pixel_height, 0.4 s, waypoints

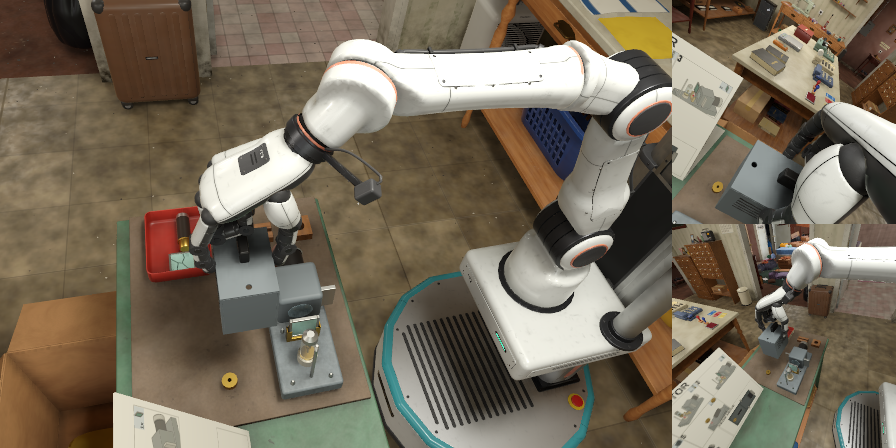R -61 617 412, -2 100 -8, -97 -4 -24, 49, tips 21 18 177, 21 113 178, 9 64 89, -14 61 79, -31 59 72. Base. Camera 893, 9 78 62, 99 -11 0

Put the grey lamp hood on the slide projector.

R317277285500500499484t501520498i502480497m500500500r500500500l501500500 B500500500
